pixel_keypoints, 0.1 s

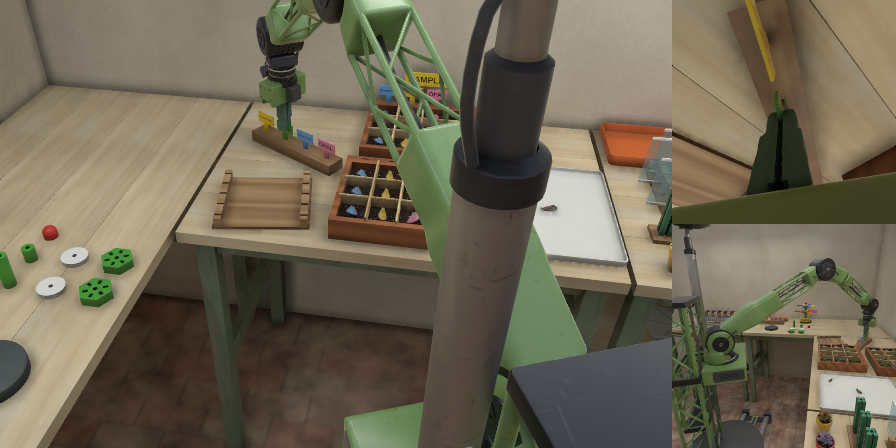R -125 -230 1604, 0 80 60, 65 -45 61, 2. Base. Camera 831, 1 -80 -60

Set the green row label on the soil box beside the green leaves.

R446289498446358500451355497 B500500500
